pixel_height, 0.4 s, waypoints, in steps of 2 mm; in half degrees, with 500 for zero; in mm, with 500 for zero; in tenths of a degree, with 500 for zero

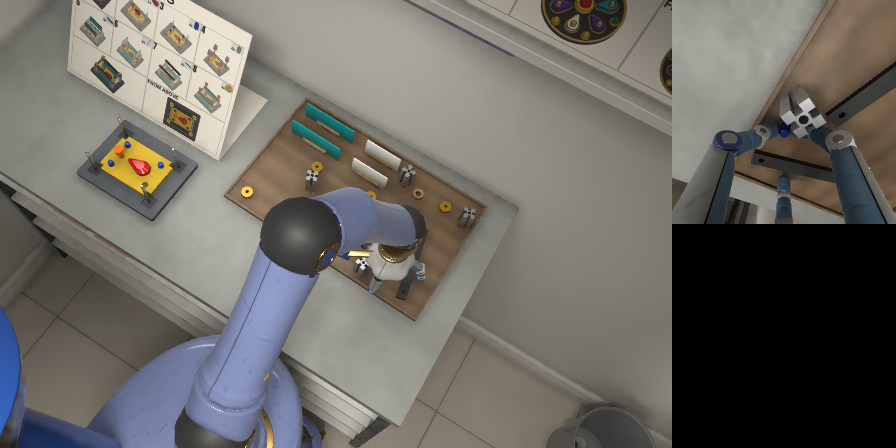R 184 1204 417, 0 100 0, 52 -1 85, 57, tips 0 -16 147, 16 8 147, -66 38 147. Base. Camera 2079, 7 91 40, 100 -7 0

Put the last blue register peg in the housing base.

R382274438500500500496t500503499i494497498m498501500 B500500500
